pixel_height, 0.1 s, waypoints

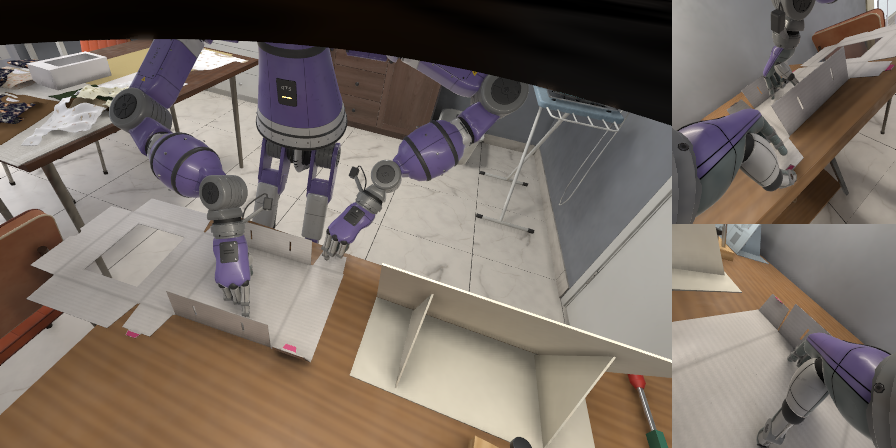R -131 596 433, 10 99 2, 14 0 -99, 74, tips 17 -14 122, 15 107 123, 6 43 75, -10 40 66. L 50 589 570, -16 99 -1, 61 11 78, 14, tips 15 -27 124, 15 -68 125, 6 -43 74, -10 -40 66. Base. Camera 607, 6 66 75, 100 -10 0

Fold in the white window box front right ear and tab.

R245297000499501501484t496508502i499504497m500500500r500500500 L332253013500500500499t500499500i500500500m500500500r500500500 B500500500
